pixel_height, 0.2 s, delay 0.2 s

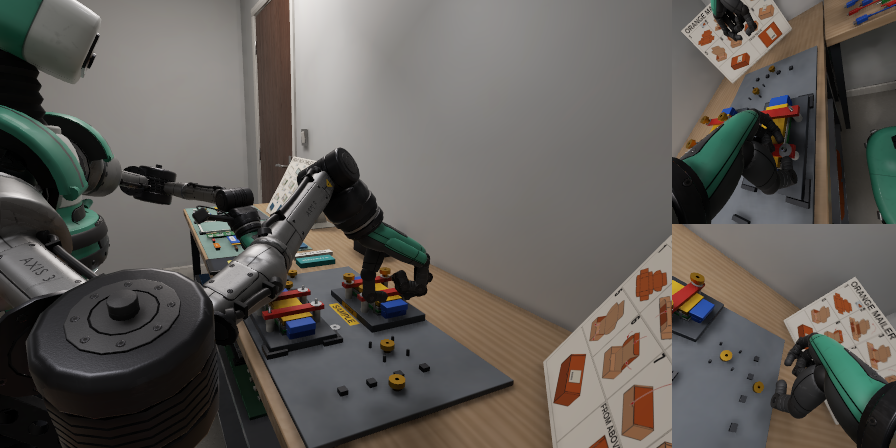R 90 254 559, 1 100 -1, 97 -1 25, 13, tips 17 27 106, 18 67 108, 6 44 74, -10 41 66, -21 39 59. L -151 342 770, -5 100 -8, -81 1 58, 13, tips 17 -27 107, 17 -66 108, 7 -44 70, -10 -42 62, -22 -41 56. Base. Camera 400, 0 23 97, 100 -1 0

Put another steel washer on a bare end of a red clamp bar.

R395303146500500500499t500500500i500500500m500500500r500500499l500500500 L262299058500500500501t500500500i500499499m500500504r500501504l501501503 B500500500
